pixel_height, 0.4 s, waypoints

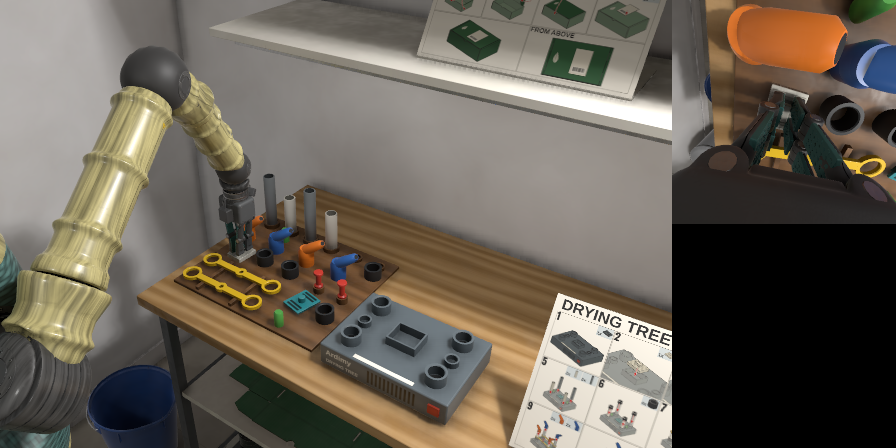R -254 944 1380, 0 100 0, 77 0 -64, 12. Camera 988, 0 54 84, 100 0 0

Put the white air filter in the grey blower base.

R244233089500508500496
